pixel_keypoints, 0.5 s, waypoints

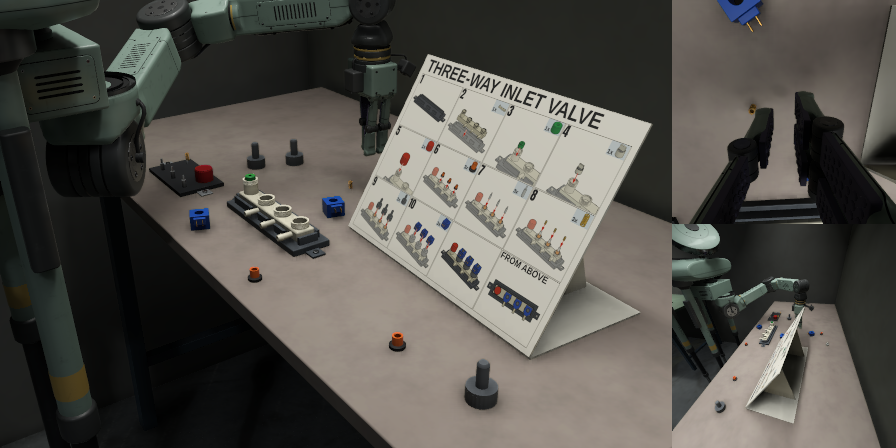R 64 -147 1317, 1 90 43, 49 37 -79, 16. Base. Camera 1391, -2 -90 -44

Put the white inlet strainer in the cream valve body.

R637296548627385546639393547 B500500500
